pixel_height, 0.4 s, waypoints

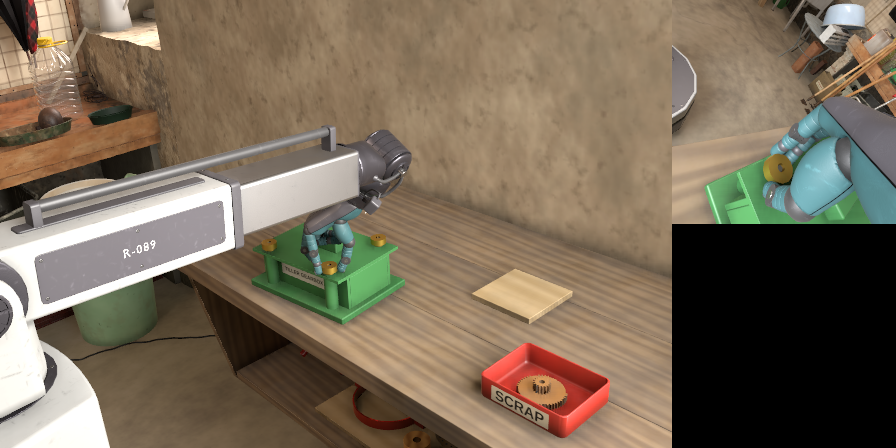R -60 642 1209, 1 100 0, -99 1 16, 24, tips 14 26 123, 24 65 123, 7 66 123, -8 32 78, -18 32 70. Base. Camera 743, -3 42 91, 100 7 0

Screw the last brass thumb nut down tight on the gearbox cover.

R328265100500576501481t506538481i497479493m499481491r500498494l503499494 B500500500
